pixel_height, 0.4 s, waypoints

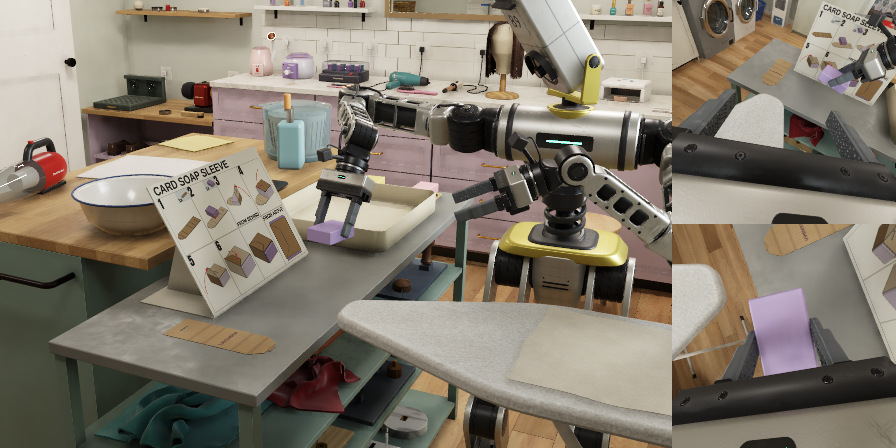R -8 529 1557, -30 85 -44, -83 0 56, 59. L 226 419 1362, -92 38 10, 11 0 99, 110. Base. Camera 702, 0 32 95, 100 0 0

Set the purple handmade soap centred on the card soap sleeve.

R331227175500500500490 L460204284500500500500 B502500469
